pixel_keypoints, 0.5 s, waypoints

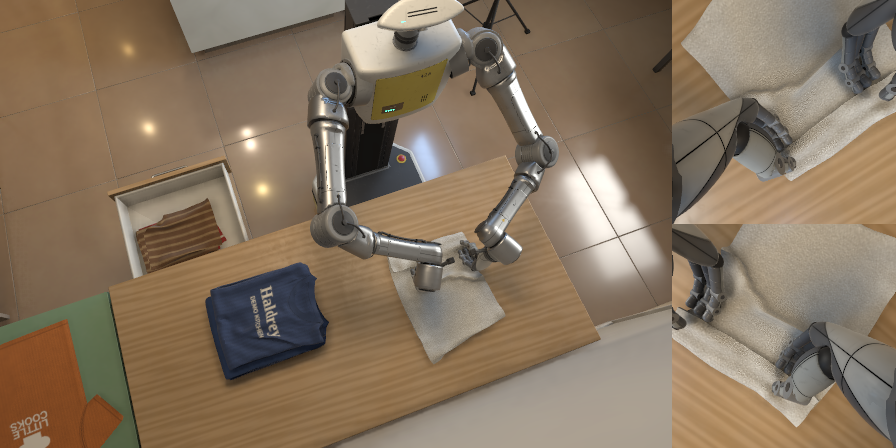R 282 138 1671, -17 -49 85, 30 80 52, 20, tips 16 33 134, 25 69 135, 6 69 135, -11 69 132. L 436 82 1691, -34 -44 83, -13 -85 -51, 20, tips 16 -33 134, 25 -69 135, 6 -69 134, -11 -69 131. Base. Camera 2459, 0 -33 -94

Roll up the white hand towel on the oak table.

R595595493581555494585573496t499495500i500505500m501508500r500506500 L648565493627530494627548496t499505500i500496500m501491501r500495500 B500500500
